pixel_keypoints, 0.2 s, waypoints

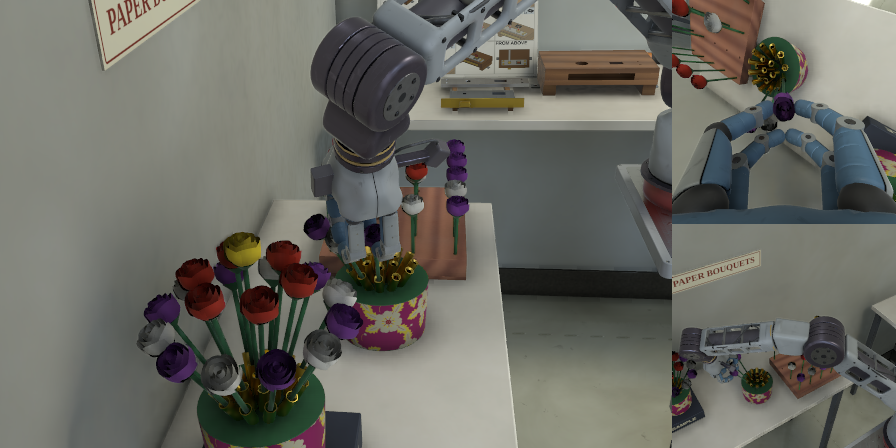R 26 15 861, -1 57 82, 30 78 -54, 20, tips 18 -17 146, 18 19 146, -18 8 143, -18 -6 143. Camera 575, -5 -88 -47

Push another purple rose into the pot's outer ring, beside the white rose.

R520388479510470483523516479t500496500i500504500m500504500r500495500
